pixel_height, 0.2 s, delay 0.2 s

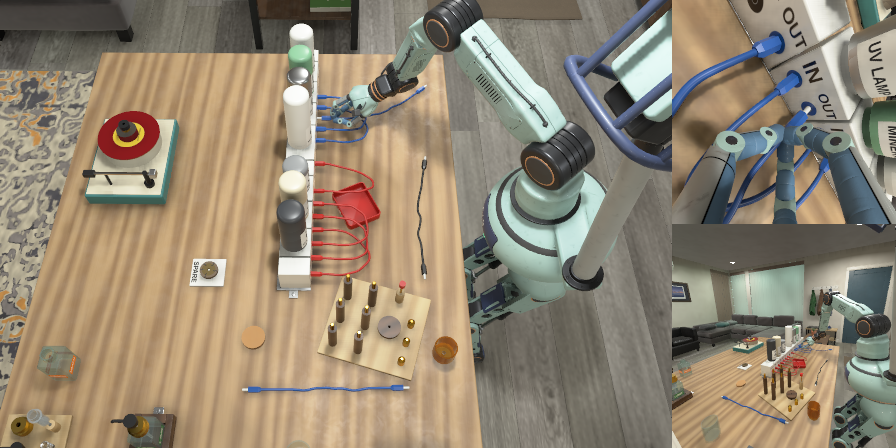R -8 1421 1191, -74 67 -2, -37 -38 85, 0, tips 0 -7 145, 4 4 143, -8 7 146. Base. Camera 1469, 0 87 50, 100 0 0

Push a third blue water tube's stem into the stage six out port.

R331116049500500500500t500512492i493496495m516489488 B500500500
